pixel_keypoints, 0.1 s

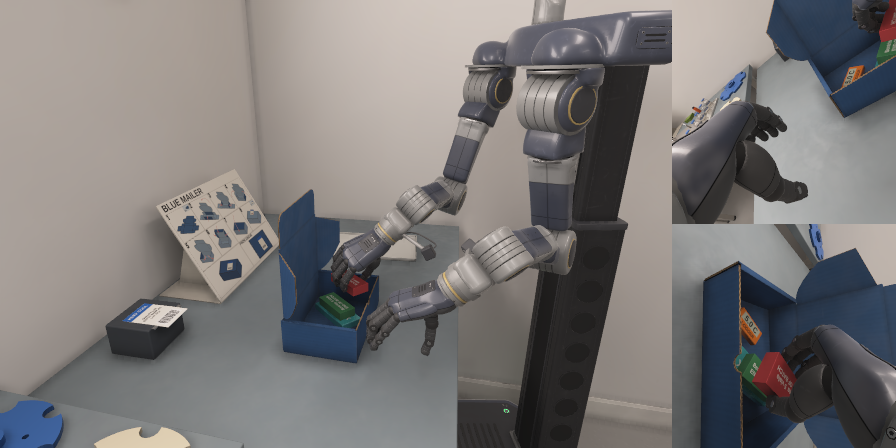R 39 138 1011, -24 70 67, -83 21 -52, 39, tips 14 18 125, 21 71 125, 4 71 126, -13 67 122, -27 67 109. L 115 208 759, -15 92 37, 97 21 -12, 72, tips 15 -3 125, 21 -90 126, 4 -91 125, -13 -92 121, -27 -93 108. Base. Camera 1388, -3 -94 -35

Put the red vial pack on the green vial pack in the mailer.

R519546513512591508497598516t499519497i500491498m500493498r500497499l500501500 L578587500587683500539666500t500501500i500500500m500500500r500500500l500500500 B500500500
